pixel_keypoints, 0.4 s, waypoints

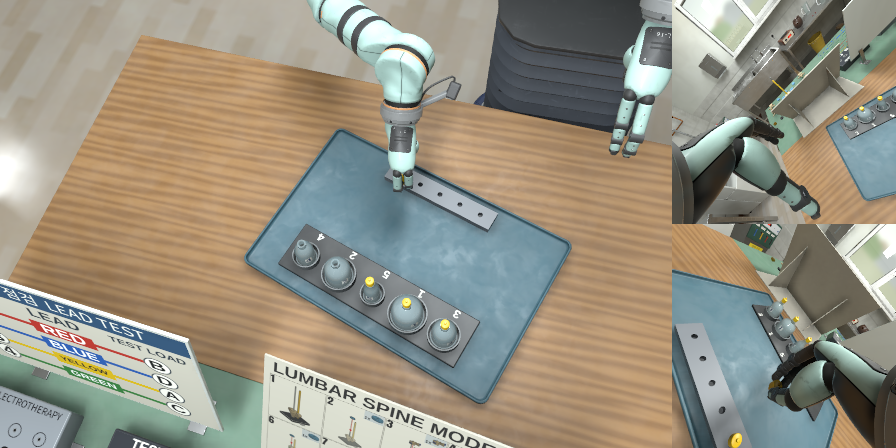R 116 -77 1130, 10 41 90, -18 90 -39, 7, tips 13 29 104, 20 49 105, 5 47 105. L 334 -130 780, 11 42 90, 26 -89 38, 81, tips 13 10 103, 18 -89 104, 3 -90 105. Camera 1103, -11 -41 -90

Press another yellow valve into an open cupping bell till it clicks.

R523434461530478464528495466t500511496i499494498m500495498 L818231500790279500781387500
